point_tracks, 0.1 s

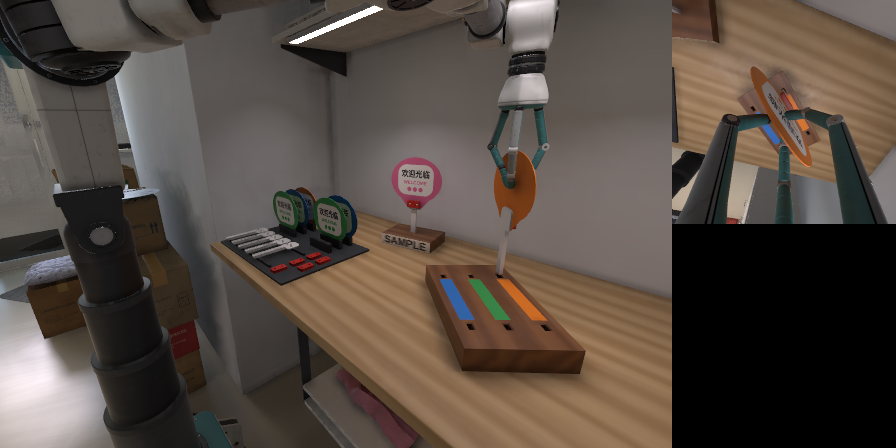R 361 -84 639, 4 95 30, 44 26 -86, 0, tips 0 -4 198, 6 4 199, -4 3 199. Base. Camera 1209, -4 -95 -31
0: (518.2, 120.9, 0.602)
1: (505.9, 181.4, 0.647)
2: (514.8, 182.8, 0.630)
3: (0.000, -0.004, 0.198)
4: (0.006, 0.004, 0.199)
5: (-0.004, 0.003, 0.199)
base: (0.000, 0.000, 0.000)

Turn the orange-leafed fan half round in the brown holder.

0: (515.8, 128.8, 0.609)
1: (500.1, 187.4, 0.663)
2: (518.0, 190.5, 0.627)
3: (0.000, 0.013, 0.191)
4: (-0.016, -0.009, 0.188)
5: (0.018, -0.011, 0.188)
